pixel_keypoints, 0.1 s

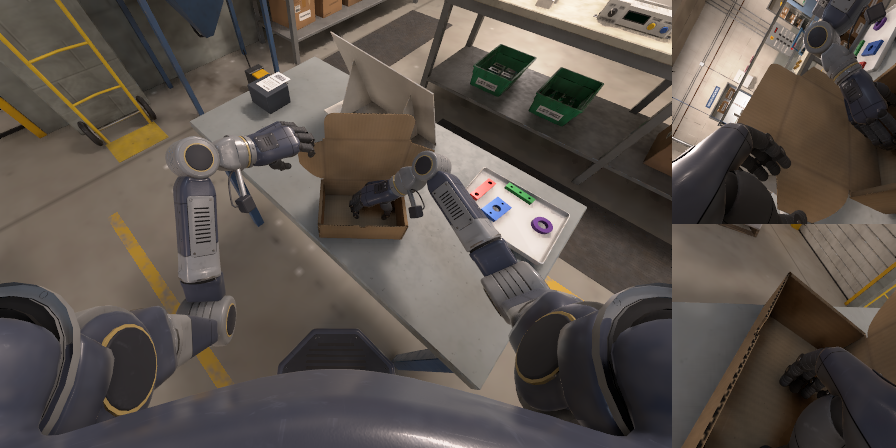R 102 -26 748, 0 49 87, -99 -11 6, 65, tips 15 6 124, 21 86 125, 4 86 125, -12 87 122, -28 89 109. L -90 -155 593, 21 -2 98, -85 48 20, 46, tips 15 -16 124, 21 -77 126, 4 -78 126, -13 -78 122, -28 -80 109. Base. Head 0 60. Camera 1454, 0 -50 -87

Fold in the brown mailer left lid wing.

R539452512545490510521486510t500501500i500500501m500500501r500500500 L432366508449406502467381504t500500500i500500500m500501500r500500500 B500500500
